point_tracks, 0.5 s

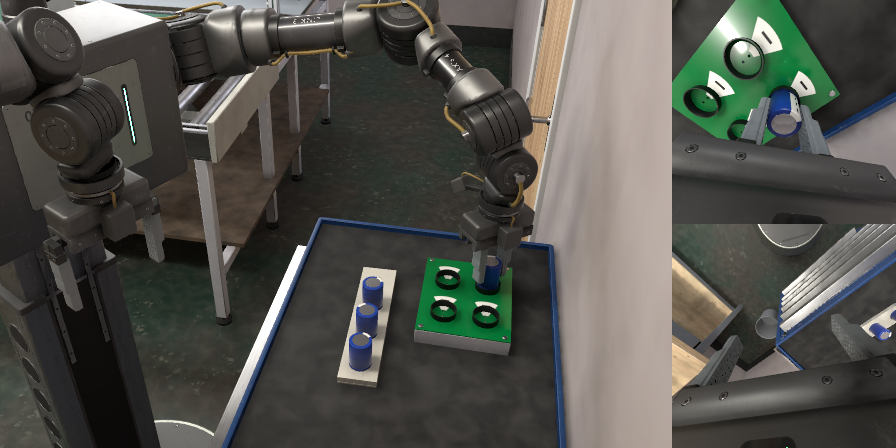R -271 61 850, 1 82 57, 64 -44 63, 110. L 259 80 1163, 1 82 57, 91 -25 34, 34. Base. Camera 799, -1 -82 -57
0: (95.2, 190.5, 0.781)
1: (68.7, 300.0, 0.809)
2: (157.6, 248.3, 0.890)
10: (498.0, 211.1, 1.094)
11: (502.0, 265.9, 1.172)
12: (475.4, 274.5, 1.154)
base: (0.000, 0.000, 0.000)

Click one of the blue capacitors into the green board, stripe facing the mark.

0: (95.5, 190.6, 0.781)
1: (68.9, 300.2, 0.809)
2: (157.8, 248.4, 0.890)
10: (496.0, 223.2, 1.108)
11: (492.0, 279.2, 1.180)
12: (482.0, 282.5, 1.173)
